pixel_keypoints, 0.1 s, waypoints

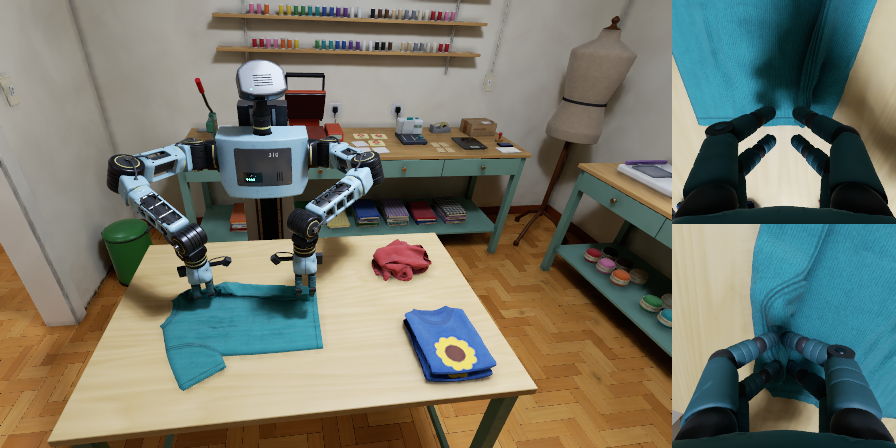R -392 204 1081, -5 75 66, 33 64 -70, 0, tips 19 -11 128, 19 5 127, -19 8 128, -19 -9 128. L -90 187 1041, -3 85 53, -13 -53 84, 16, tips 18 16 131, 19 -16 131, -19 -17 131, -19 16 131. Base. Camera 788, 4 -85 -53

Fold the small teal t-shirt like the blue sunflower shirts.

R362558504369595503370606497t500494501i500509502m500506501r500495501 L468545500468588503469603497t500500500i500500500m500500500r500500500 B500500500
